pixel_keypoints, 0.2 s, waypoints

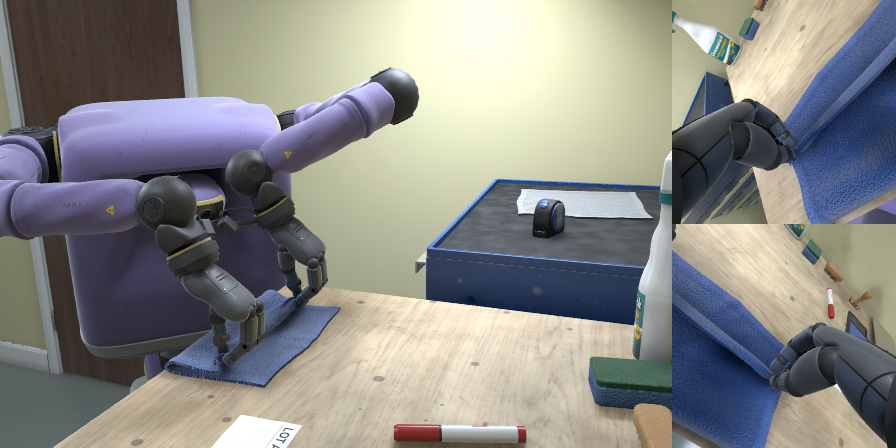R -136 161 814, -14 94 32, 91 24 -33, 0, tips 17 31 107, 26 45 107, 7 45 107. L -57 106 1004, -4 87 49, -91 -24 34, 0, tips 16 -36 106, 26 -47 107, 7 -47 107. Camera 390, -3 -97 -25

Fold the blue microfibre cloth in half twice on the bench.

R413561499398686498412693498t502523491i500486493m500492496 L472505498464600498475605498t503481492i500513494m500507497
